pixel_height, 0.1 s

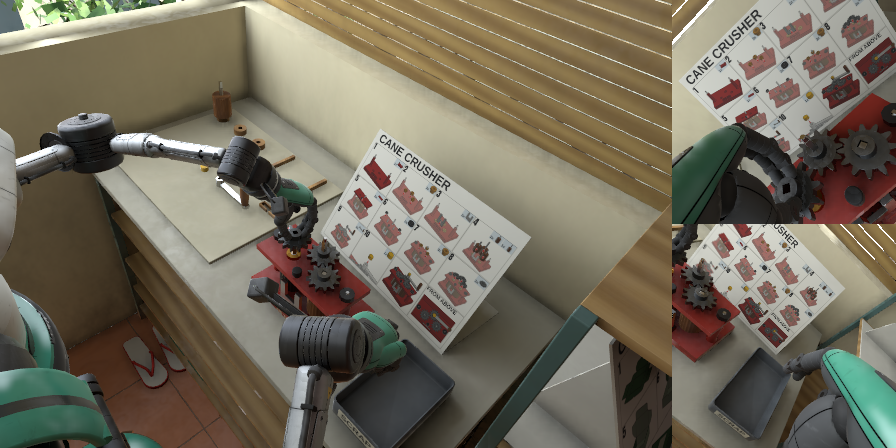R 77 583 338, -1 100 0, 65 0 76, 96, tips 15 -12 123, 23 106 124, 6 106 125, -10 40 66, -21 39 60. L -20 660 672, 0 100 0, -83 -1 -57, 18, tips 15 -31 124, 24 -63 125, 6 -65 125, -10 -43 56, -22 -42 51. Base. Camera 846, 6 68 73, 100 -9 0

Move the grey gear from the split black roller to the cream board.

R352366263t500500500i500500500m500500500r500500500l500500500 L287225186500498500485t501481494i499508498m501511496r500500500l500500500
